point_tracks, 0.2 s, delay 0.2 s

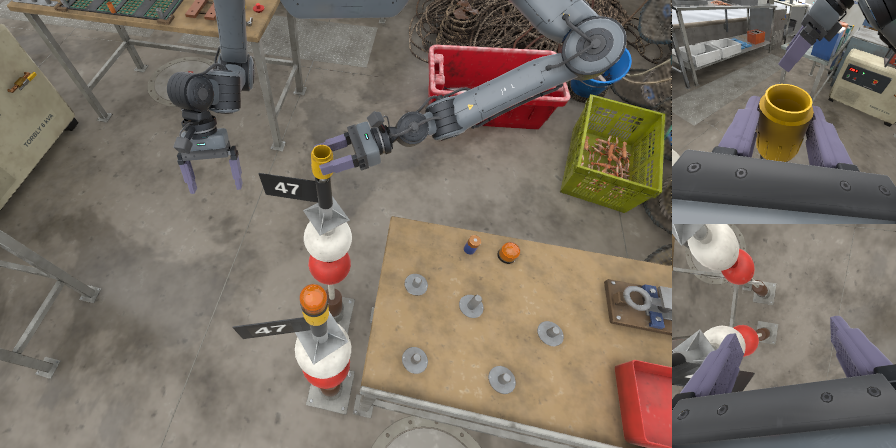R -276 -91 870, 6 83 56, -100 9 -3, 94. L -29 -148 865, -95 30 7, -23 -83 50, 49. Base. Camera 1808, -1 -51 -86
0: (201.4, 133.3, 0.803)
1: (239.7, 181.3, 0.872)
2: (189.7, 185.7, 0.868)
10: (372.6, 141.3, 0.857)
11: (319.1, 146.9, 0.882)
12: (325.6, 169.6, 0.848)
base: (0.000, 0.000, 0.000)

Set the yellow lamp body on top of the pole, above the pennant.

10: (372.2, 147.0, 0.873)
11: (320.0, 153.6, 0.896)
12: (325.4, 173.0, 0.866)
